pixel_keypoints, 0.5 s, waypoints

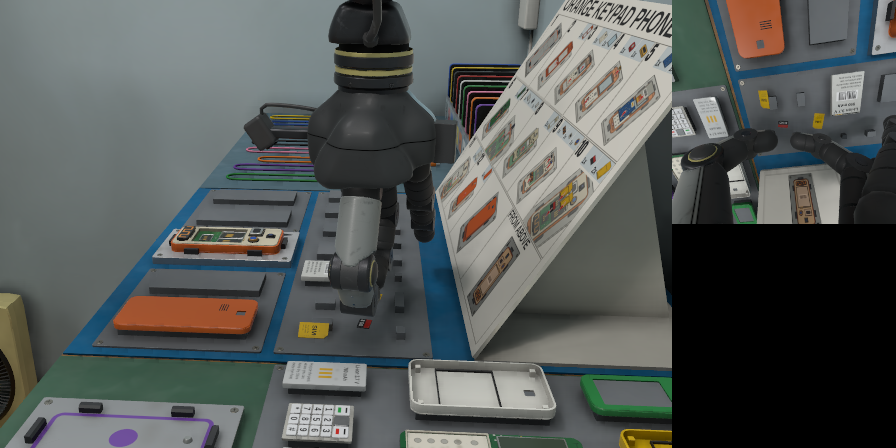R 29 59 587, 0 93 36, 24 -35 91, 14, tips 0 -20 158, 30 124 157, 0 18 160, -30 125 156. Camera 293, 0 -94 -35

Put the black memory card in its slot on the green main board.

R533451517527659520534635512t500500500i500500500m500500500r500501500
